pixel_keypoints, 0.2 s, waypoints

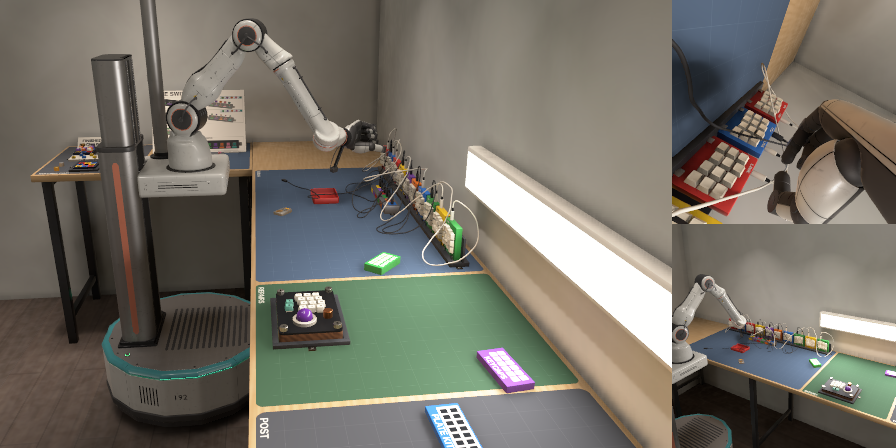R 184 -283 2241, 96 15 24, -18 -31 93, 3, tips 25 49 154, 25 85 157, 9 62 105, -14 57 94, -31 55 85. Base. Camera 659, 1 -94 -35

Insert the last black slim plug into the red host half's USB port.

R518378500549387503548386498t500500500i500500500m500500500r500500500l500500500
